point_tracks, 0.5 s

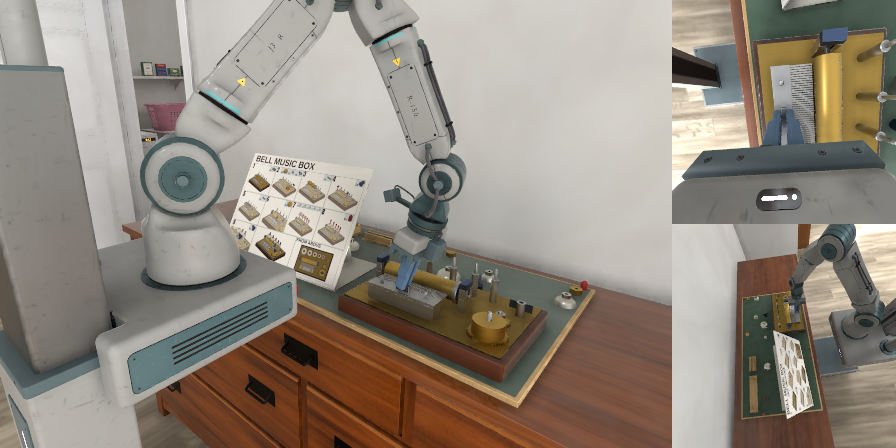R 131 110 809, -21 85 49, 67 -24 71, 7. Base. Camera 462, 0 -95 -31
0: (422.5, 227.6, 0.751)
1: (398.9, 282.2, 0.800)
2: (406.7, 277.5, 0.819)
base: (0.000, 0.000, 0.000)

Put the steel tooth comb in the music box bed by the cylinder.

0: (422.5, 227.6, 0.751)
1: (393.1, 285.7, 0.786)
2: (412.0, 274.3, 0.833)
